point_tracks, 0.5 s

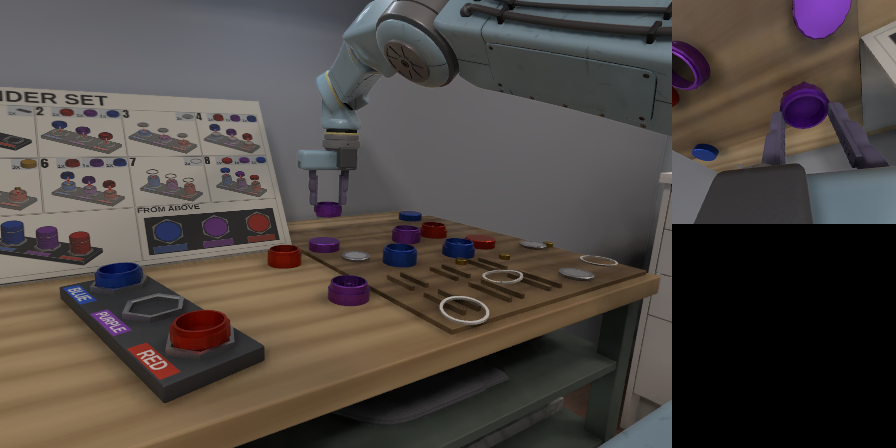R 7 -49 815, -3 98 21, -95 4 -31, 44. Base. Camera 206, 2 -98 -21
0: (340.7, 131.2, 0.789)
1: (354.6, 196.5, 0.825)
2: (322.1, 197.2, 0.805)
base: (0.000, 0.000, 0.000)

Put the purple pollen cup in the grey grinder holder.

0: (331.5, 122.7, 0.671)
1: (344.5, 198.6, 0.711)
2: (315.4, 201.0, 0.681)
